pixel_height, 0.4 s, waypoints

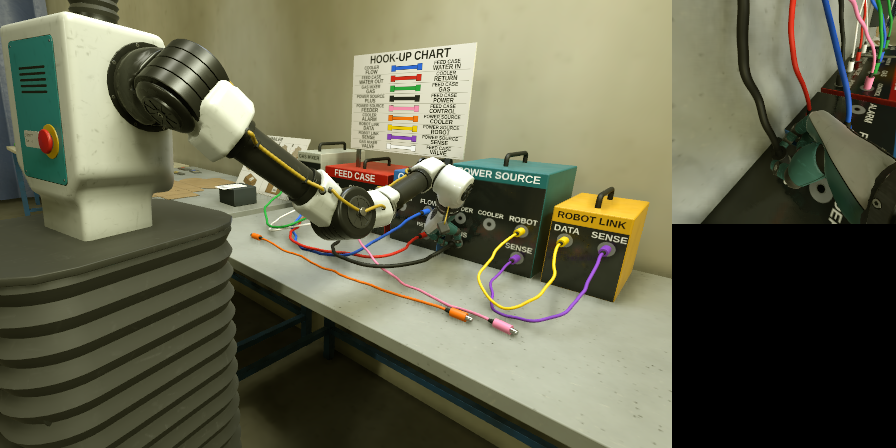R 325 327 984, 65 69 33, -68 34 64, 9, tips 17 30 124, 16 64 126, 7 45 62, -10 43 56, -22 42 51. Base. Camera 377, 1 28 96, 100 -3 0

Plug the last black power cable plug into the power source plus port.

R450243049501501499491t502534485i506464483m500500500r500499500l501500501 B501500500
